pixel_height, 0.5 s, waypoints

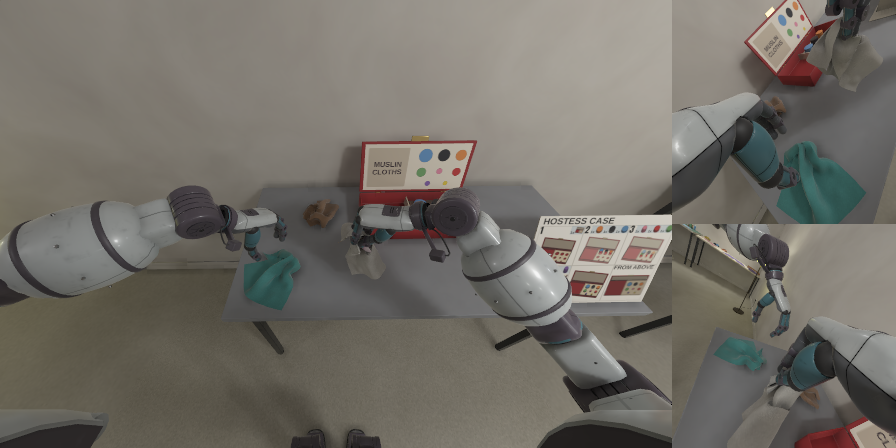R 64 487 378, -32 94 14, -87 -35 35, 0, tips 21 49 154, 26 68 156, 9 56 79. L -200 540 401, 0 100 0, -56 0 -83, 70, tips 21 -13 153, 30 -103 154, 6 -103 154. Base. Head 0 48. Camera 732, 0 74 67, 100 0 0

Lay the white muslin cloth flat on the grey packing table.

R364214327510509523500t503529488i504470487m500500500 L268244192500500500501t500500500i500500500m500500500 B500500500 E500500
